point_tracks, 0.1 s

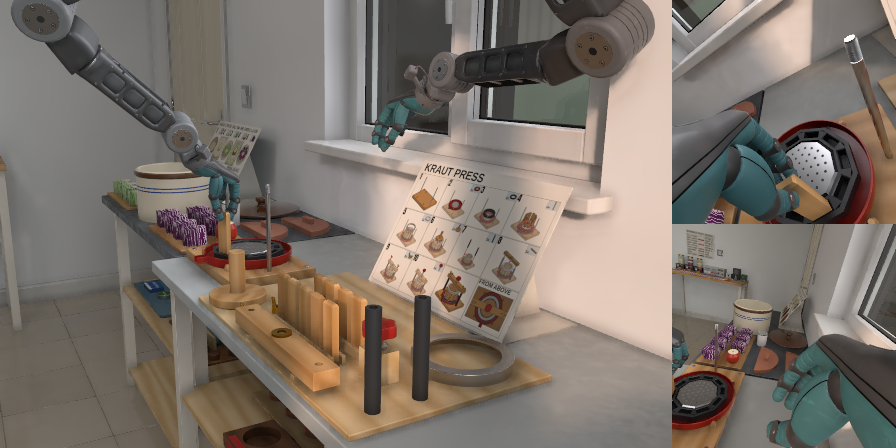R 100 -175 1448, -45 86 25, -28 -40 87, 20, tips 15 29 124, 23 64 125, 6 64 126, -10 40 66. L -256 -22 1541, -1 97 24, -65 18 -74, 7, tips 15 -35 125, 24 -57 126, 6 -58 126, -10 -43 56. Base. Camera 466, 0 -97 -22
0: (407.7, 91.0, 1.418)
1: (384.5, 144.4, 1.431)
2: (378.1, 138.9, 1.465)
3: (0.015, 0.029, 0.124)
4: (0.023, 0.064, 0.125)
5: (0.006, 0.064, 0.126)
6: (-0.010, 0.040, 0.066)
10: (221.6, 161.3, 1.512)
11: (218.8, 214.3, 1.531)
12: (227.9, 212.3, 1.551)
13: (0.015, -0.035, 0.125)
14: (0.024, -0.057, 0.126)
15: (0.006, -0.058, 0.126)
16: (-0.010, -0.043, 0.056)
base: (0.000, 0.000, 0.000)

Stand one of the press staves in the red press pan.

0: (407.6, 91.0, 1.418)
1: (384.4, 144.4, 1.431)
2: (378.0, 138.8, 1.465)
4: (0.024, 0.063, 0.125)
5: (0.006, 0.065, 0.126)
10: (221.7, 163.6, 1.513)
11: (220.0, 216.2, 1.535)
12: (226.8, 214.7, 1.550)
13: (0.017, -0.051, 0.119)
14: (0.022, -0.048, 0.123)
15: (0.006, -0.051, 0.123)
